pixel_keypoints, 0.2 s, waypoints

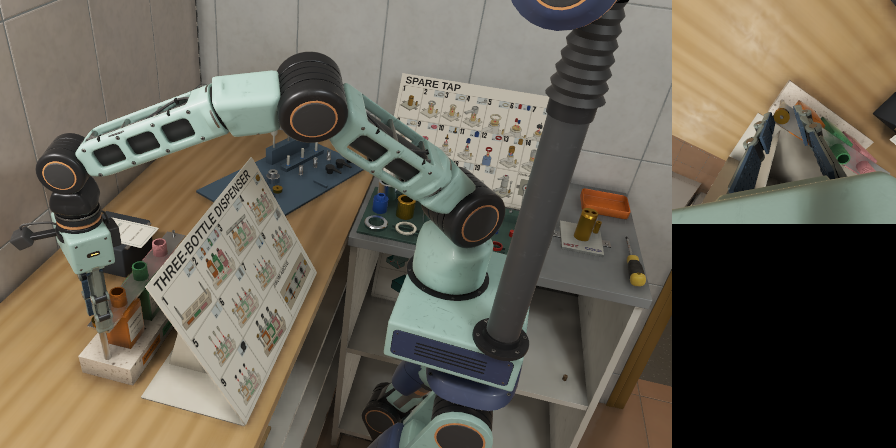R -393 144 1014, -7 82 57, -58 -50 64, 36. Base. Camera 1722, 7 -82 -57

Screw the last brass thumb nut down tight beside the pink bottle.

R252525493269627493258597493 B500500500
